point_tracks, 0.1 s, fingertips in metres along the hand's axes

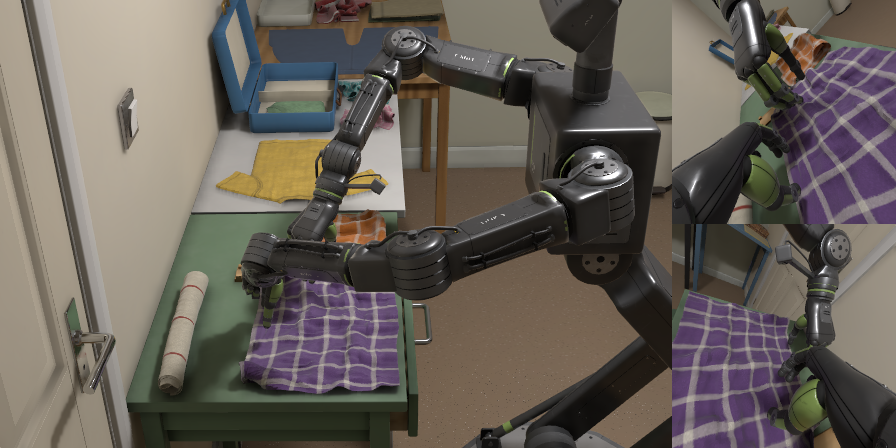R -36 90 1786, 3 90 43, -61 36 -70, 45, tips 15 16 124, 24 77 125, 6 77 125, -9 40 66, -21 39 59. L -128 165 1721, -11 85 52, 1 52 -85, 46, tips 15 -16 124, 23 -77 125, 7 -77 125, -10 -40 66, -22 -39 59. Base. Camera 1828, -3 -87 -50
0: (314.4, 213.7, 1.734)
1: (327.2, 262.5, 1.809)
2: (306.4, 275.6, 1.763)
3 thumb: (0.015, 0.016, 0.124)
4 index: (0.024, 0.077, 0.125)
5 middle: (0.006, 0.077, 0.125)
6 ring: (-0.009, 0.040, 0.066)
7 little: (-0.021, 0.039, 0.059)
10: (272.0, 257.9, 1.658)
11: (266.3, 321.0, 1.693)
12: (268.2, 299.9, 1.749)
13 thumb: (0.015, -0.016, 0.124)
14 index: (0.023, -0.077, 0.125)
15 middle: (0.007, -0.077, 0.125)
16 ring: (-0.010, -0.040, 0.066)
17 little: (-0.022, -0.039, 0.059)
base: (0.000, 0.000, 0.000)

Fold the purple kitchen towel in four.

0: (322.5, 217.5, 1.723)
1: (334.7, 265.2, 1.801)
2: (318.4, 280.4, 1.750)
5 middle: (0.007, 0.077, 0.125)
6 ring: (-0.010, 0.040, 0.066)
10: (273.1, 262.1, 1.675)
11: (267.7, 324.3, 1.710)
12: (269.9, 303.3, 1.765)
14 index: (0.024, -0.077, 0.125)
15 middle: (0.006, -0.078, 0.125)
